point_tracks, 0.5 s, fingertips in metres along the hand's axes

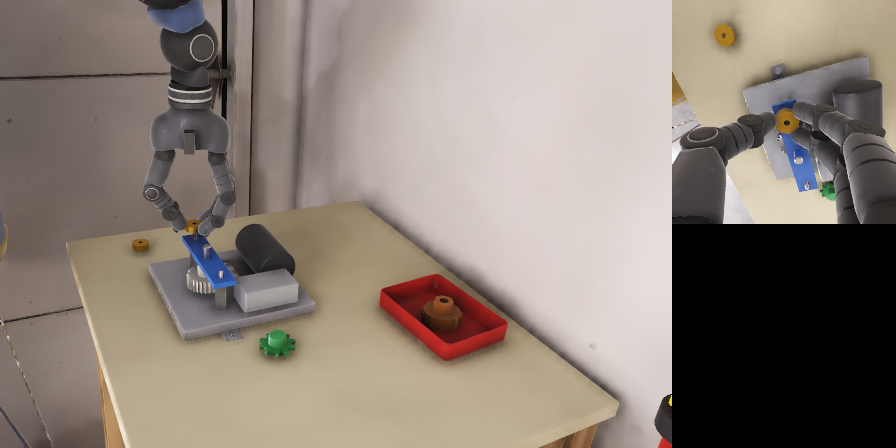R -220 -8 954, -9 90 43, 98 0 19, 16, tips 0 -19 176, 15 18 178, -15 19 178. Camera 1371, 8 -90 -43
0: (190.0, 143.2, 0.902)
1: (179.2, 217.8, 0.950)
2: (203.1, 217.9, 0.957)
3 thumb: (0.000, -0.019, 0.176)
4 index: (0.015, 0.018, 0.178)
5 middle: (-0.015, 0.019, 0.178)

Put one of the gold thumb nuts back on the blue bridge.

0: (190.4, 151.6, 0.907)
1: (184.6, 225.4, 0.957)
2: (198.4, 225.4, 0.961)
3 thumb: (0.000, -0.009, 0.172)
4 index: (0.015, 0.010, 0.175)
5 middle: (-0.015, 0.011, 0.176)
